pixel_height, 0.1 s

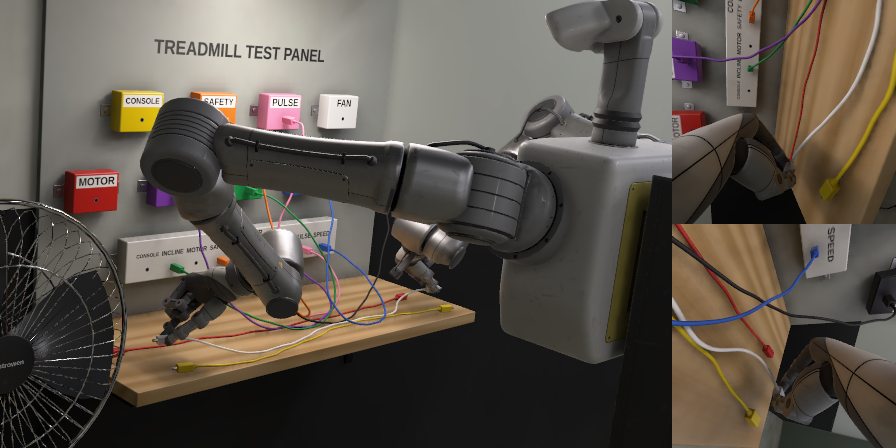R 255 538 1988, 62 71 35, -49 -1 87, 1, tips 17 38 134, 17 62 135, 7 48 69, -11 45 61. L -224 539 1523, -61 71 -35, 51 1 -86, 0, tips 17 -39 134, 17 -63 135, 7 -47 70, -11 -45 62. Base. Camera 588, 2 21 98, 100 -10 0

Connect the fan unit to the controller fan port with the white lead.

R430276068500493502499t501513496i502488496m500500500r500501500 L175324064500505500499t501488496i502512496m500500498r500500499
